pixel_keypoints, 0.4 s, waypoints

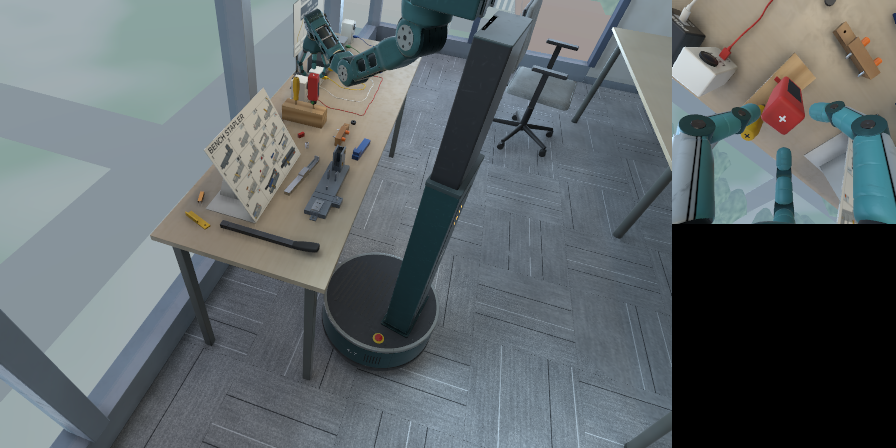R -93 -628 1665, -9 64 77, -3 77 -64, 60, tips 0 -37 153, 34 20 153, -33 19 152. Base. Camera 1024, 7 -69 -72

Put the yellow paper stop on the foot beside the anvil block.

R475222448466250450468264470t500514500i486492500m513492500
